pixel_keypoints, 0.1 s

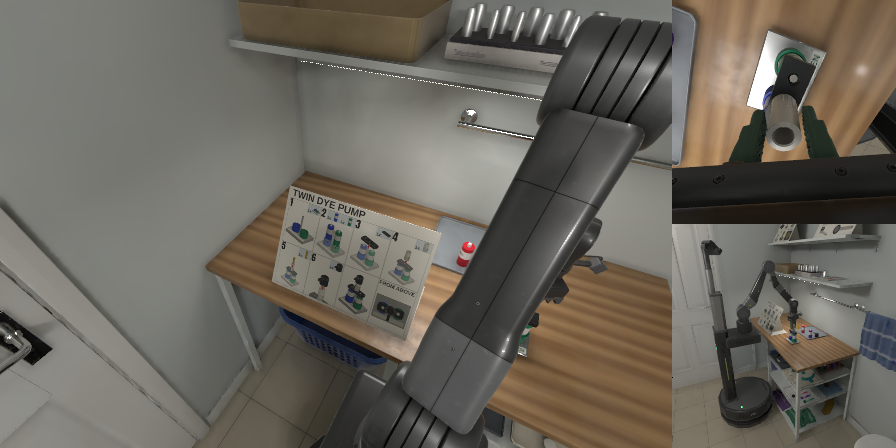R 436 180 732, 0 74 68, -5 68 -73, 35. Base. Head 29 43. Camera 781, 0 -73 -68

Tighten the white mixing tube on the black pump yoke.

R708564499682604489687622511 B500500500
